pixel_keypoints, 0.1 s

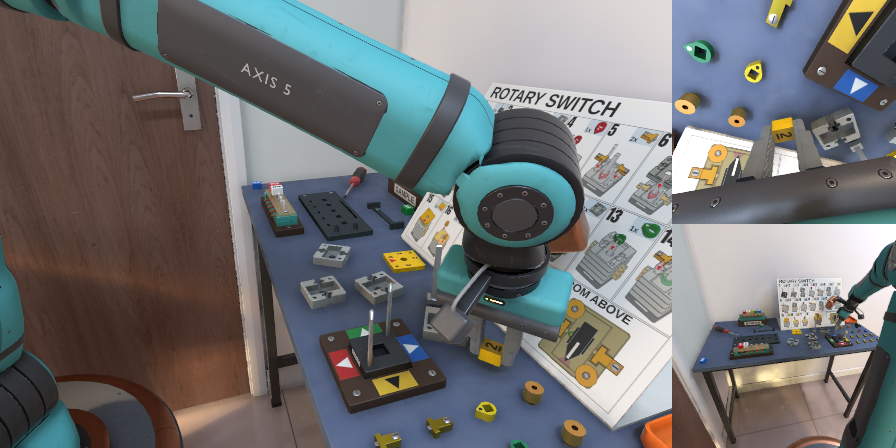R 174 136 441, 17 76 62, -84 -22 50, 23. Camera 1119, 0 -91 -40

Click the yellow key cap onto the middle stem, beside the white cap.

R656491481668629479639612476
